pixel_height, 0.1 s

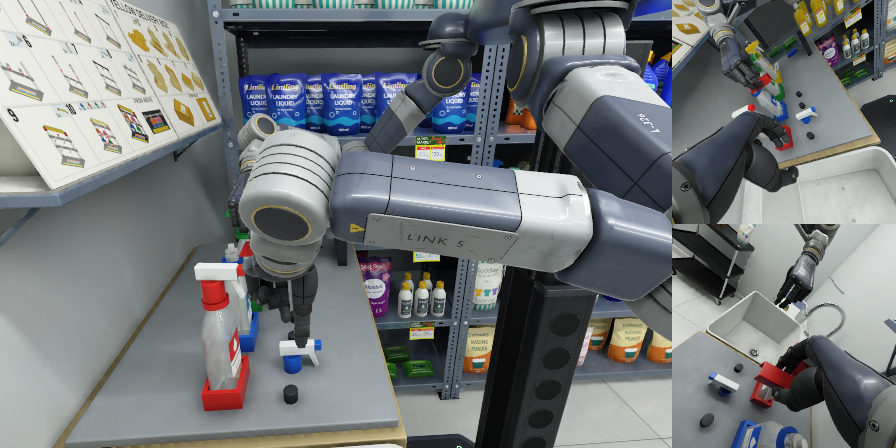R -140 281 627, 2 99 -17, 4 -17 -98, 21, tips 14 27 125, 25 62 126, 6 64 125, -10 43 56, -22 41 51. L -53 281 382, 0 100 0, 30 0 -96, 38, tips 15 -20 124, 23 -73 125, 6 -73 125, -10 -41 66, -21 -39 60. Base. Camera 563, 0 36 93, 100 1 0

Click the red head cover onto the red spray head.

R244240305498506500485t501514496i498491497m500495499r500500500l501499501 L295322282500500500499t500499500i500500500m500500500r500500500l500500500
